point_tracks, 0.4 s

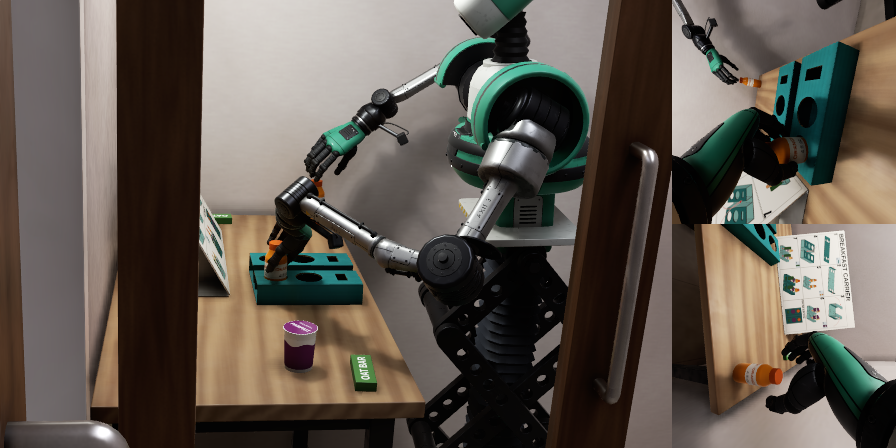R -21 -126 2344, -43 72 55, -63 19 -75, 69, tips 15 5 124, 21 89 125, 4 89 126, -13 90 122, -28 91 109. L -114 77 1870, -51 72 46, -42 25 -87, 38, tips 15 -20 124, 21 -73 125, 4 -73 125, -12 -66 122, -28 -68 109. Base. Camera 699, 6 -95 -29
0: (347.7, 135.0, 2.278)
1: (337.8, 169.6, 2.377)
2: (314.7, 174.9, 2.310)
3: (0.015, 0.005, 0.124)
4: (0.021, 0.089, 0.125)
5: (0.004, 0.089, 0.126)
6: (-0.013, 0.090, 0.122)
7: (-0.028, 0.091, 0.109)
10: (307.4, 217.6, 1.815)
11: (270.1, 266.1, 1.845)
12: (284.1, 257.5, 1.896)
13: (0.015, -0.020, 0.124)
14: (0.021, -0.073, 0.125)
15: (0.004, -0.073, 0.125)
16: (-0.012, -0.066, 0.122)
17: (-0.028, -0.068, 0.109)
base: (0.000, 0.000, 0.000)

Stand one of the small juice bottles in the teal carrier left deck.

0: (347.6, 135.1, 2.278)
1: (337.7, 169.6, 2.377)
2: (314.5, 175.0, 2.310)
3: (0.015, 0.004, 0.125)
4: (0.021, 0.088, 0.125)
6: (-0.013, 0.089, 0.122)
7: (-0.028, 0.091, 0.108)
10: (307.3, 218.5, 1.815)
11: (269.1, 267.6, 1.842)
12: (285.1, 257.9, 1.899)
13: (0.015, -0.015, 0.124)
14: (0.021, -0.078, 0.125)
15: (0.004, -0.079, 0.126)
16: (-0.012, -0.073, 0.122)
17: (-0.028, -0.074, 0.109)
